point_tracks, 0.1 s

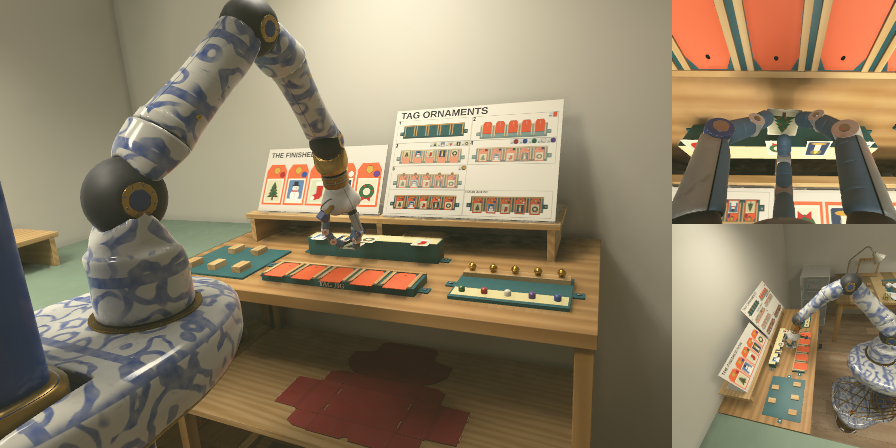R 33 39 1181, 21 86 46, -56 -28 78, 27, tips 0 -22 146, 18 13 146, -17 10 145. Base. Camera 1248, -9 -97 -24
0: (338.4, 195.0, 1.126)
1: (354.7, 242.5, 1.163)
2: (343.4, 236.5, 1.200)
3: (0.000, -0.022, 0.146)
4: (0.018, 0.013, 0.146)
5: (-0.017, 0.010, 0.145)
base: (0.000, 0.000, 0.000)

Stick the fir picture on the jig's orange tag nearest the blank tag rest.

0: (317.1, 199.1, 1.123)
1: (331.6, 246.4, 1.163)
2: (324.2, 242.4, 1.188)
3: (0.000, -0.019, 0.145)
4: (0.016, 0.009, 0.145)
5: (-0.016, 0.010, 0.145)
base: (0.000, 0.000, -0.001)
